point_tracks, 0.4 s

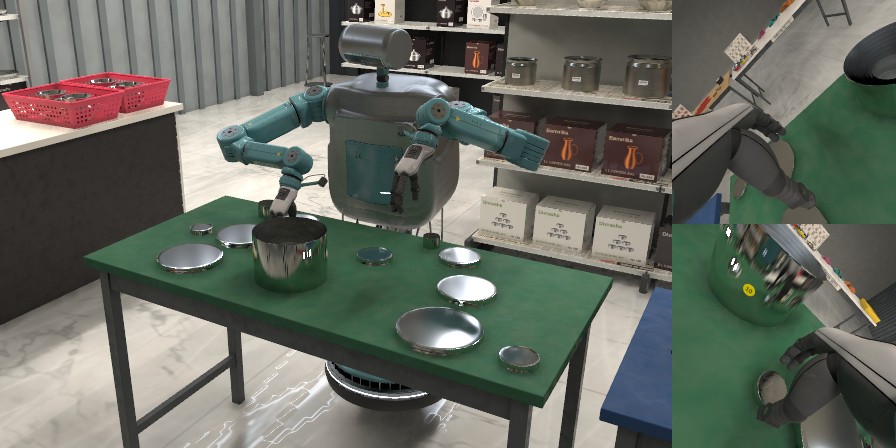R -150 33 2050, 1 93 36, -53 31 -79, 66, tips 15 6 124, 21 88 126, 4 87 125. L 170 -56 1733, 1 93 36, 52 -31 79, 87, tips 15 4 125, 21 -98 126, 4 -98 125. Base. Camera 803, -1 -93 -36
0: (281.3, 195.0, 2.007)
1: (291.3, 229.8, 2.084)
2: (273.7, 239.6, 2.016)
3: (0.015, 0.006, 0.124)
4: (0.021, 0.088, 0.126)
5: (0.004, 0.087, 0.125)
10: (406.5, 152.1, 1.690)
11: (414.8, 194.0, 1.776)
12: (395.1, 206.4, 1.691)
13: (0.015, 0.004, 0.125)
14: (0.021, -0.098, 0.126)
15: (0.004, -0.098, 0.125)
base: (0.000, 0.000, 0.000)

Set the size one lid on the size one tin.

0: (281.2, 202.1, 2.016)
1: (288.9, 237.9, 2.083)
2: (276.3, 245.0, 2.034)
3: (0.015, 0.014, 0.124)
4: (0.021, 0.083, 0.126)
5: (0.004, 0.079, 0.125)
10: (406.4, 152.0, 1.690)
11: (414.7, 193.9, 1.776)
12: (395.0, 206.4, 1.691)
15: (0.004, -0.097, 0.125)
